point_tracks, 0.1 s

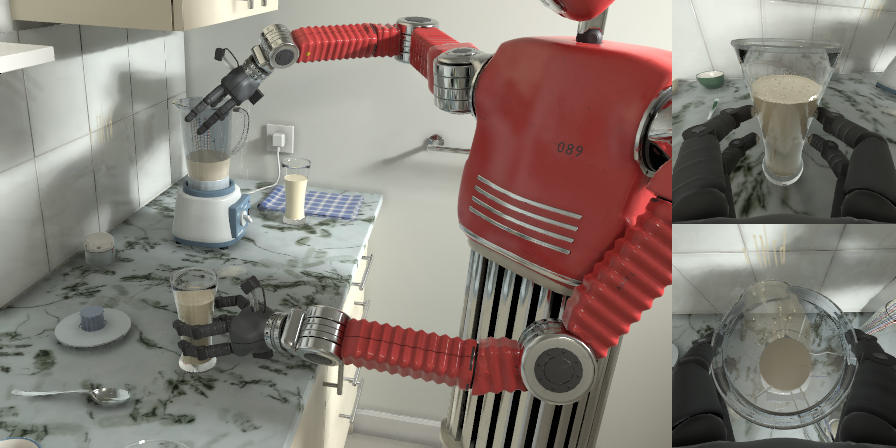R -294 -247 1478, -73 58 37, 17 -37 91, 126, tips 18 -78 145, 18 78 144, -18 71 147, -18 -70 147. L -229 165 1066, -89 -1 45, 43 -33 84, 63, tips 18 40 146, 18 -39 146, -18 -38 146, -18 38 146. Camera 651, 5 -92 -38
0: (242.1, 80.9, 1.434)
1: (195.0, 122.6, 1.412)
2: (217.7, 109.0, 1.545)
3: (0.018, -0.078, 0.145)
4: (0.018, 0.078, 0.144)
5: (-0.018, 0.071, 0.147)
6: (-0.018, -0.070, 0.147)
10: (257.7, 328.7, 1.012)
11: (211.6, 311.6, 1.101)
12: (181.0, 334.7, 1.031)
13: (0.018, 0.040, 0.146)
14: (0.018, -0.039, 0.146)
15: (-0.018, -0.038, 0.146)
16: (-0.018, 0.038, 0.146)

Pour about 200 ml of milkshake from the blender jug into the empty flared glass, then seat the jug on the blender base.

0: (241.8, 81.1, 1.434)
1: (194.8, 122.9, 1.412)
2: (217.5, 109.2, 1.546)
3: (0.018, -0.087, 0.139)
4: (0.018, 0.086, 0.140)
5: (-0.018, 0.082, 0.141)
6: (-0.018, -0.082, 0.141)
10: (257.6, 328.6, 1.013)
11: (215.0, 309.0, 1.110)
12: (177.0, 337.7, 1.023)
13: (0.018, 0.051, 0.146)
14: (0.018, -0.050, 0.146)
15: (-0.018, -0.050, 0.146)
16: (-0.018, 0.050, 0.146)
